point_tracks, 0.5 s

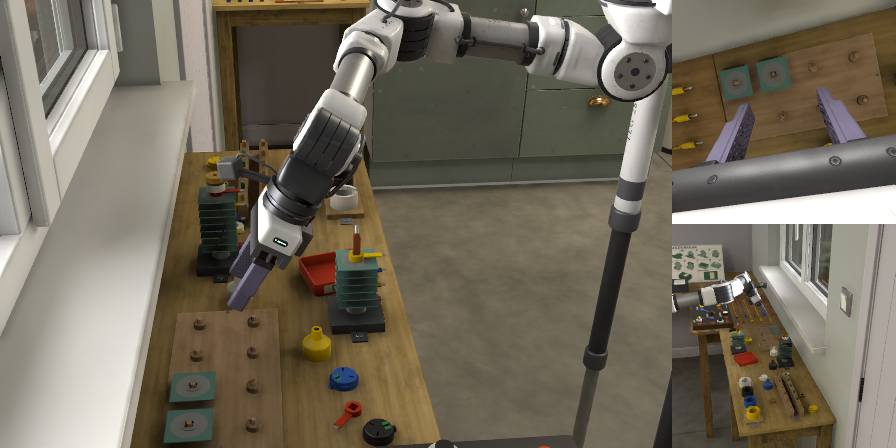R -123 77 1063, -50 77 38, -8 -48 87, 65. Base. Camera 737, 0 -88 -48
0: (283.7, 209.6, 1.017)
1: (237.9, 301.7, 1.026)
2: (239.1, 265.4, 1.100)
base: (0.000, 0.000, 0.000)

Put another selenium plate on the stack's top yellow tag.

0: (246.3, 278.4, 1.035)
1: (195.0, 365.6, 1.040)
2: (199.3, 325.8, 1.114)
